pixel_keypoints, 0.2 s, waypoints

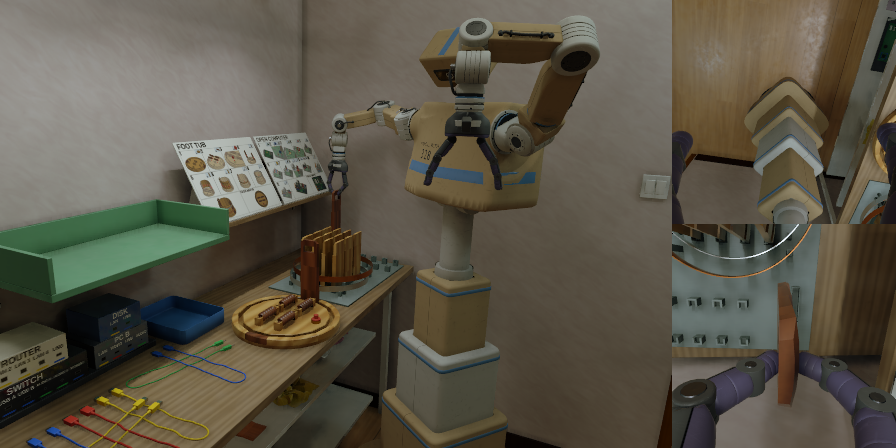R 5 -140 2183, -5 97 25, -87 -16 46, 7, tips 0 -9 145, 0 14 146. L 274 -92 1060, -2 97 24, -97 -8 24, 126, tips 0 75 146, 0 -74 147. Base. Camera 716, 2 -97 -24

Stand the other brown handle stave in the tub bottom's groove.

R501412501502452502498451499t500529481i500456468 L630351502591431502660437502 B506504503
